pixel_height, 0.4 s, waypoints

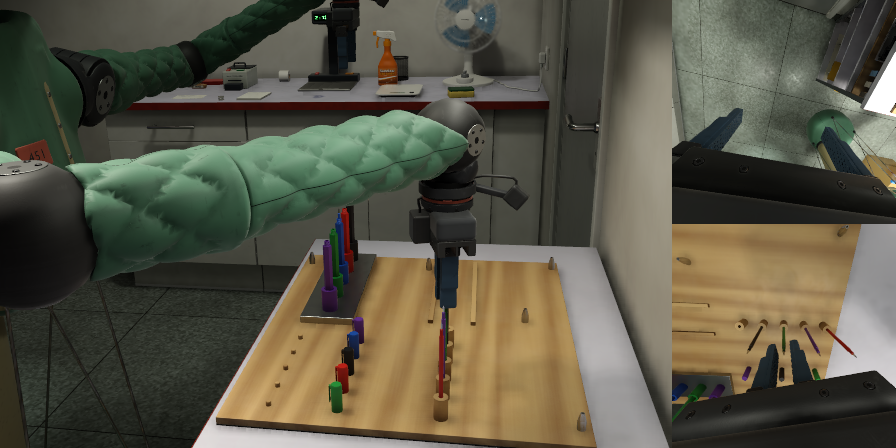R 125 417 886, 0 100 0, 8 0 -100, 18. L 18 235 1812, 0 100 0, -18 0 -98, 110. Base. Camera 555, -1 34 94, 100 4 0

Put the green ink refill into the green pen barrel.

R445294137501501500482 L347059320500500500500 B500500500
